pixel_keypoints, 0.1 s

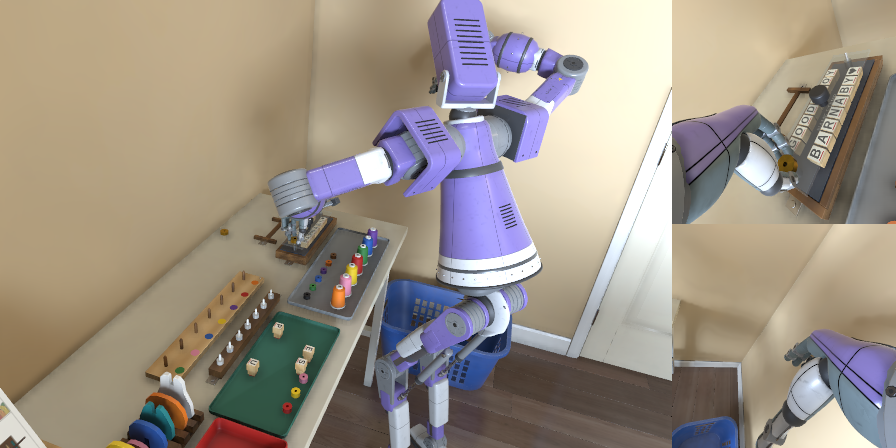R 385 -461 1821, -8 87 49, -59 -43 68, 96, tips 15 -12 123, 21 106 124, 4 106 125, -13 107 122. L -127 45 1598, -8 88 48, 58 43 -69, 20, tips 16 -29 124, 24 -64 125, 6 -64 125, -10 -40 61. Base. Camera 893, 8 -87 -48

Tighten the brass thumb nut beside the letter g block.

R613254500 L460469500459523502457517498t501481494i499508498m500510497r500500498 B500500500
